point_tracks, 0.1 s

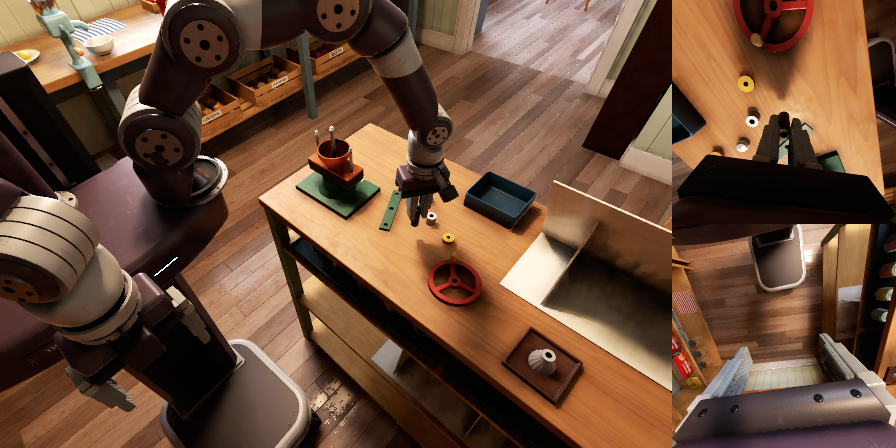R -209 167 446, 7 66 75, 66 -59 46, 94. L 179 -28 816, 6 65 75, -98 18 -7, 17. Base. Camera 693, -7 -66 -75
0: (109.2, 314.2, 0.356)
1: (117.3, 400.5, 0.419)
2: (200.7, 327.8, 0.472)
10: (422.3, 168.8, 0.726)
11: (408.0, 211.9, 0.815)
12: (424.2, 209.0, 0.817)
base: (0.000, 0.000, 0.000)

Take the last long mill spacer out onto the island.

0: (109.5, 314.6, 0.356)
1: (117.7, 400.7, 0.419)
2: (201.0, 328.0, 0.472)
10: (427.7, 184.3, 0.740)
11: (417.3, 224.5, 0.829)
12: (426.0, 223.0, 0.830)
